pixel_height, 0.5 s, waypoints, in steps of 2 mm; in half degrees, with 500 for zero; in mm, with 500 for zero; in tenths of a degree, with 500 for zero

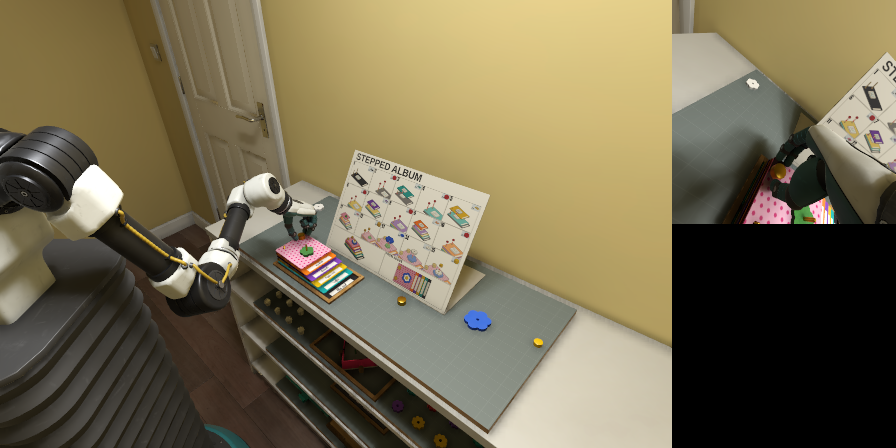R -158 671 968, 0 100 -1, 70 1 71, 26, tips 15 27 124, 23 68 126, 6 67 125, -10 40 64, -21 39 59. Base. Camera 1558, -5 56 83, 100 8 0

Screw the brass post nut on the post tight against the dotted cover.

R300233443501389501500t500500500i501500500m500500500r500500502l500500501 B500500500
